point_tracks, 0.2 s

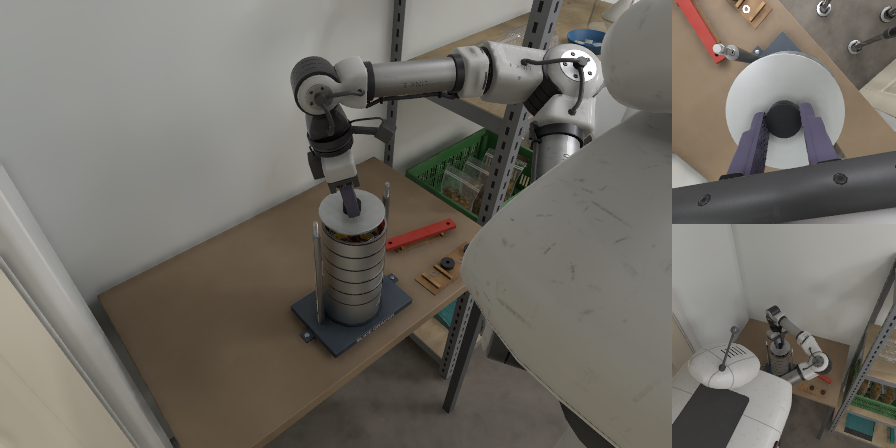R 26 -37 811, 24 70 67, 12 67 -74, 31. Base. Camera 809, -2 -73 -68
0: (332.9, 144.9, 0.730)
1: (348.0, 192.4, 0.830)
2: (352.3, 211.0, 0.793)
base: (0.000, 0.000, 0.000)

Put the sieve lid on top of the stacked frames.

0: (334.9, 151.5, 0.733)
1: (351.0, 203.5, 0.821)
2: (352.8, 211.1, 0.806)
